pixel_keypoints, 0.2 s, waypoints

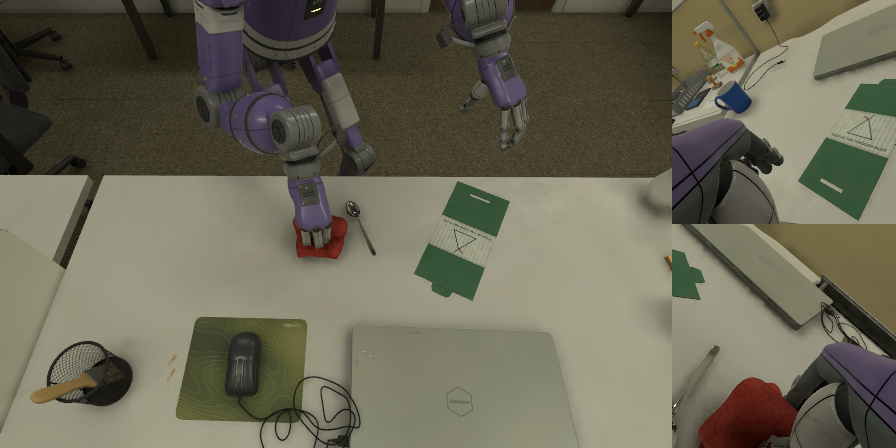R -32 19 796, 1 52 85, 21 83 -51, 13, tips 20 30 125, 20 60 126, 6 57 126, -12 51 121. L 299 -198 787, 1 52 86, -55 -71 44, 96, tips 15 12 123, 21 -106 124, 4 -106 125, -13 -107 122. Base. Camera 718, -1 -52 -86

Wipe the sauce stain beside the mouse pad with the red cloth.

R480462509482506504484518513t501546477i500473487m499485493r500497499 L668278500 B500500500
